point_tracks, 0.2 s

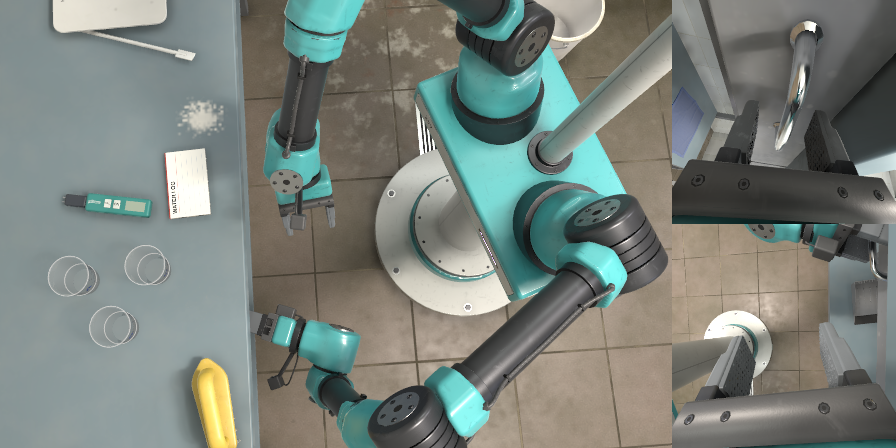R -48 -7 1210, 11 71 70, -98 19 -4, 66. L -180 188 1310, -96 -26 11, -5 -20 -98, 48. Camera 1374, 1 -19 -98
0: (298.6, 168.4, 1.126)
1: (331.5, 214.5, 1.212)
2: (285.0, 223.6, 1.208)
10: (301.6, 336.0, 1.297)
11: (239.9, 317.6, 1.276)
12: (246.5, 319.8, 1.343)

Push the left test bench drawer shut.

0: (298.5, 168.4, 1.126)
1: (331.5, 214.5, 1.212)
2: (285.0, 223.5, 1.208)
10: (318.1, 339.1, 1.292)
11: (255.9, 320.5, 1.267)
12: (262.8, 323.0, 1.345)
